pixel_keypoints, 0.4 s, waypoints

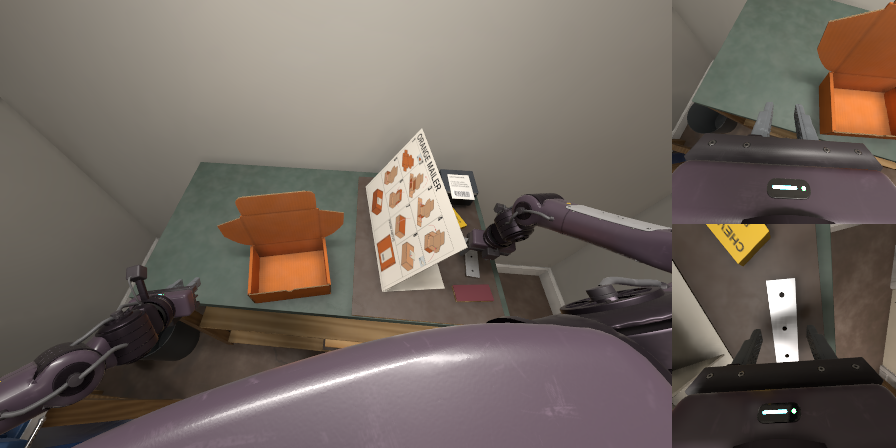R 436 94 822, 3 44 90, 98 17 -11, 64. L -358 145 630, -9 -19 98, 99 -11 7, 30. Base. Head -16 56. Camera 782, 0 -56 -83

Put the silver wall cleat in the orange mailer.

R652527528620544524647552525 L324625500362586500341590500 B500499500 E501500
